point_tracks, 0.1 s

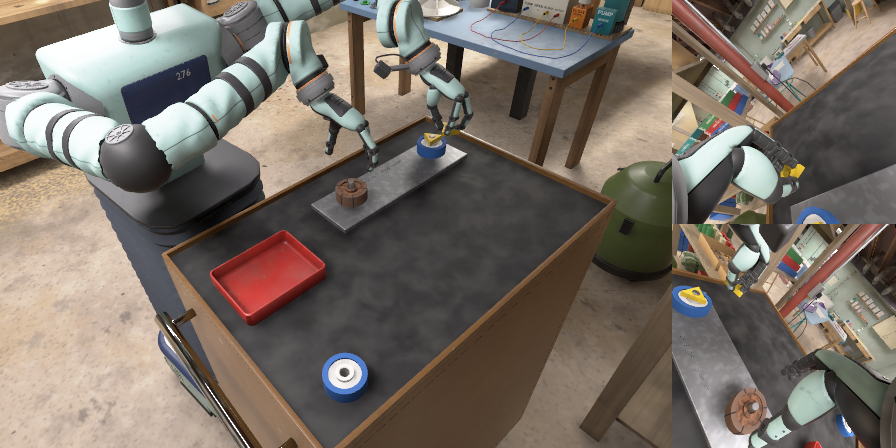R 25 -118 800, 5 75 66, 84 33 -44, 74, tips 13 -5 105, 18 80 107, 3 84 105. L 207 -182 862, 11 76 64, -84 -27 46, 9, tips 10 -28 104, 21 -44 106, 2 -55 106. Base. Camera 563, -6 -74 -67
0: (346.9, 90.0, 0.721)
1: (326.9, 147.8, 0.821)
2: (373.0, 162.2, 0.780)
3: (0.013, -0.005, 0.105)
4: (0.018, 0.080, 0.107)
5: (0.003, 0.084, 0.105)
10: (448.4, 62.9, 0.786)
11: (438.0, 124.7, 0.869)
12: (453.0, 127.3, 0.855)
13: (0.010, -0.028, 0.104)
14: (0.021, -0.044, 0.106)
15: (0.002, -0.055, 0.106)
base: (0.000, 0.000, 0.000)

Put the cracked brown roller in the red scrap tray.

0: (347.9, 103.4, 0.738)
1: (328.6, 158.6, 0.838)
2: (373.9, 172.8, 0.797)
3: (0.013, -0.004, 0.104)
4: (0.018, 0.084, 0.105)
10: (448.2, 63.0, 0.785)
11: (440.2, 125.2, 0.866)
12: (450.4, 127.0, 0.857)
13: (0.019, -0.040, 0.100)
14: (0.017, -0.031, 0.100)
15: (0.004, -0.046, 0.102)
